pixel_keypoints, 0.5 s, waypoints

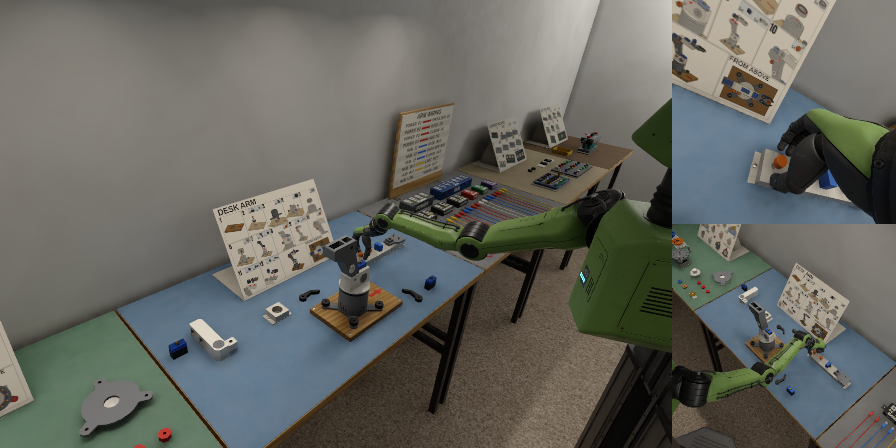R 92 106 1484, -6 89 46, -51 -42 75, 36, tips 16 21 124, 24 72 125, 6 72 125, -10 40 66. Base. Camera 826, 6 -88 -46

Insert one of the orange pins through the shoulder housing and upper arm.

R527498500527547503521538497t499505500i500495500m500496499r500500499 B500500500
